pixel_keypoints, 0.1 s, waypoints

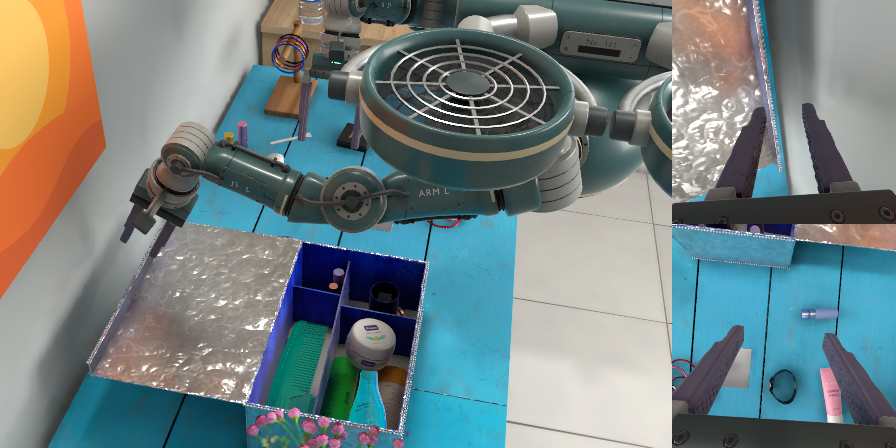R -12 -146 1430, -13 95 29, -98 -17 12, 80. L -289 26 1260, -44 53 72, -87 -47 -18, 36. Camera 1041, 4 -76 -65

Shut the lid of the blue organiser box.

R501268502 L329463503
